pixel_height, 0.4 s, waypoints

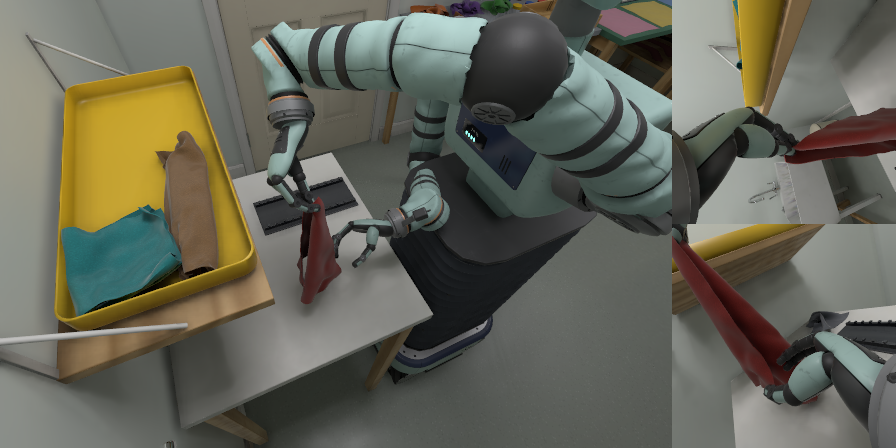R 38 585 350, -49 26 -83, -86 0 51, 32, tips 13 17 104, 18 61 105, 3 62 105. L -25 383 319, 55 76 -34, 52 0 85, 0, tips 14 -40 105, 23 -41 105, 5 -41 106. Base. Camera 709, 2 80 59, 100 -3 0

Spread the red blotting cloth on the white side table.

R344256124501499500501t500501500i500500500m500500500 L311203327500500500500t502479490i493511495m499508496 B500500500
